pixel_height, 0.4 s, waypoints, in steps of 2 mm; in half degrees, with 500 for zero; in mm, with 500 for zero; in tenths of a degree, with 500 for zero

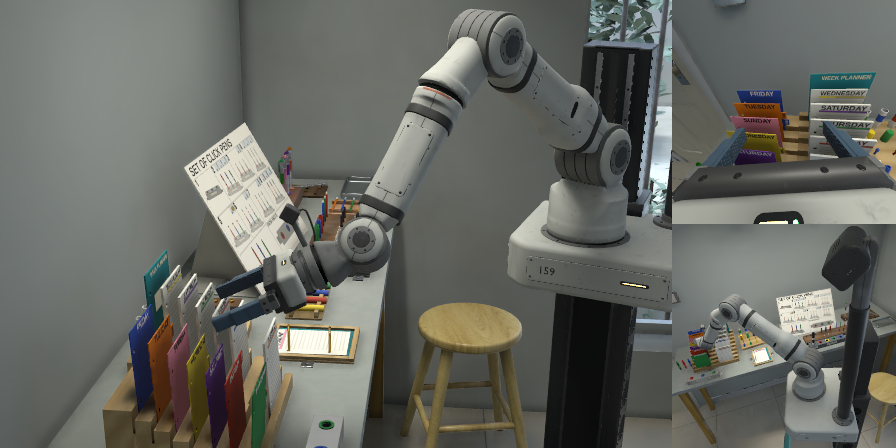R -166 530 1202, -92 38 -8, -8 2 100, 110. Base. Camera 1531, 0 32 95, 100 0 0

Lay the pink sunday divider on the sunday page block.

R201330497503522525500 B500500500
